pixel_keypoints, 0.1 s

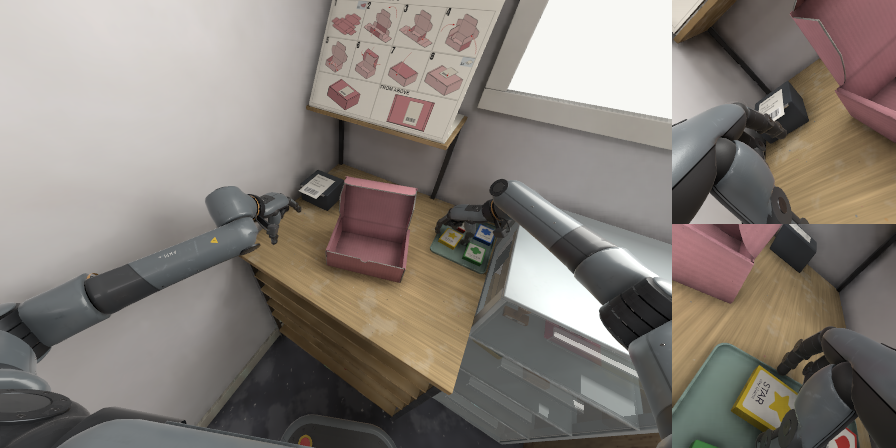R 369 33 795, -2 66 75, -74 -51 44, 42, tips 16 7 124, 27 86 125, 6 44 75, -13 40 67. L -144 -2 705, 7 55 83, -39 78 -49, 71, tips 17 13 122, 29 -105 124, 6 -44 74, -13 -40 67. Base. Camera 1377, 0 -68 -73

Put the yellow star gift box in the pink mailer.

R629475503621521505606509500t500501500i500499500m500500500r500500500 L437456502441514505455481499t500500500i499500500m500500500r500500500 B500500500
